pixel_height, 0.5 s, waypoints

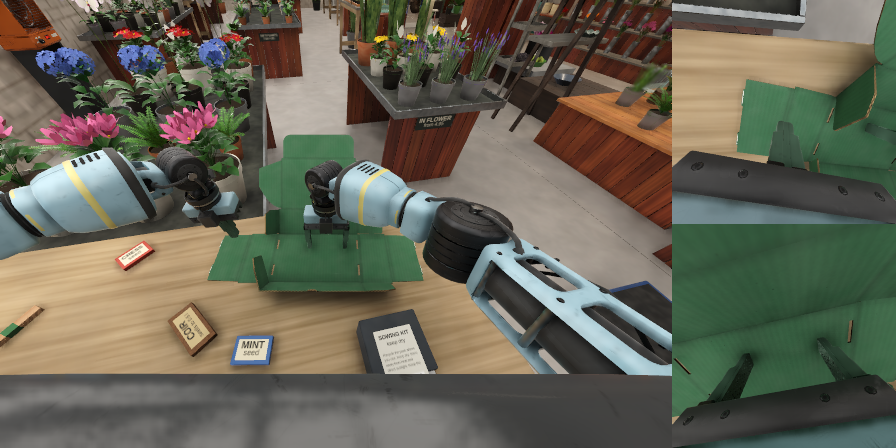R -25 532 374, 0 98 -18, 100 0 0, 90. L -274 473 369, 13 99 2, 99 -13 2, 0. Base. Head 0 50. Camera 548, 0 76 64, 100 0 0

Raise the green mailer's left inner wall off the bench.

R326245008499500500500 L202247045499500514500 B500500500
